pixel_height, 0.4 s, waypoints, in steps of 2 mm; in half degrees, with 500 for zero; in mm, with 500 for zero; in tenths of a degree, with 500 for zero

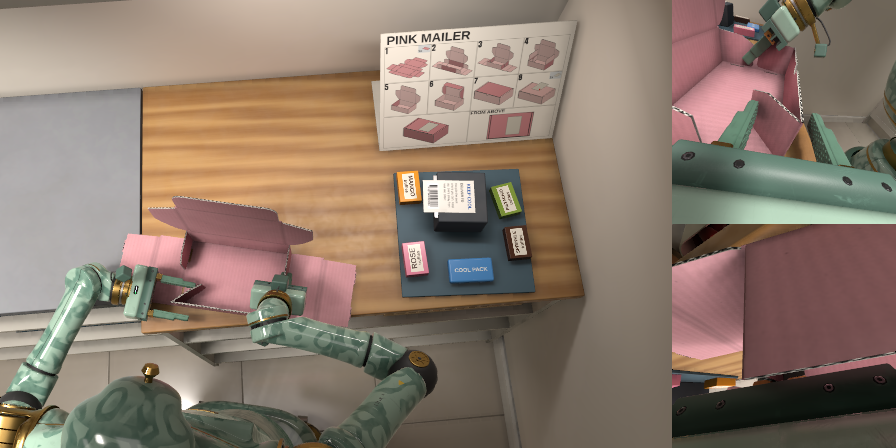R -103 1428 341, 9 78 62, -99 0 14, 2. L -315 1410 286, 97 21 -15, -15 0 -99, 61. Base. Camera 2306, 1 95 31, 100 -1 0

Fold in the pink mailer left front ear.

R285278438502501500498 L186302448500500500439 B500500500
